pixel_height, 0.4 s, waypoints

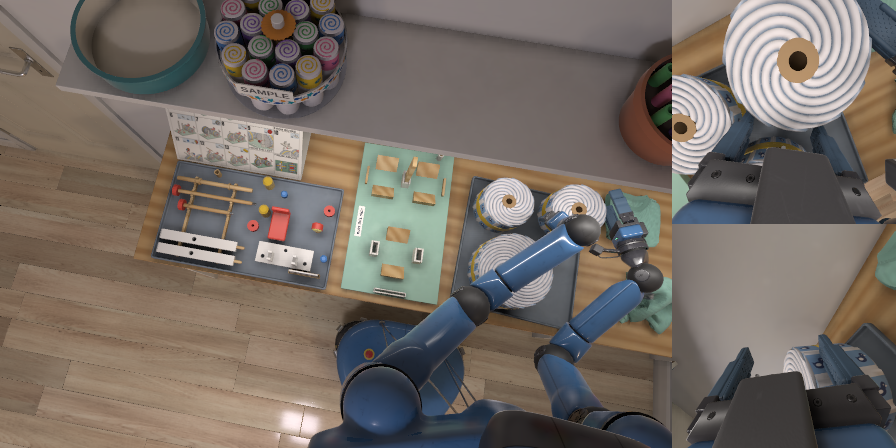R 774 1125 317, -9 24 97, 35 92 -19, 94. L 638 1178 250, 24 95 21, 66 0 -75, 82. Base. Camera 1312, 0 98 22, 100 0 0

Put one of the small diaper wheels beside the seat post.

R617185278499490488500 L568214225494492478499 B500500500
